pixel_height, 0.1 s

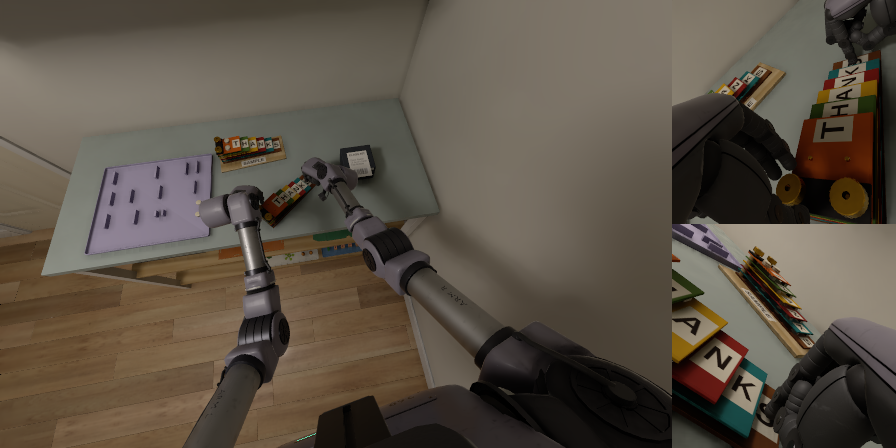R -112 769 492, -27 94 22, -72 -35 59, 0, tips 21 44 80, 20 45 124, 5 43 75, -11 40 66, -27 37 60. L -271 707 336, 0 100 0, -5 0 -100, 31, tips 15 -24 125, 23 -70 126, 5 -70 125, -11 -40 66, -27 -38 59. Base. Head -17 69. Camera 785, 0 93 36, 100 0 0

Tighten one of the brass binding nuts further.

R307179011500500499500t499500501i500503501m500500500r500500500l500500500 L257206078500500500497t500497500i500502500m500502500r500500500 E501500
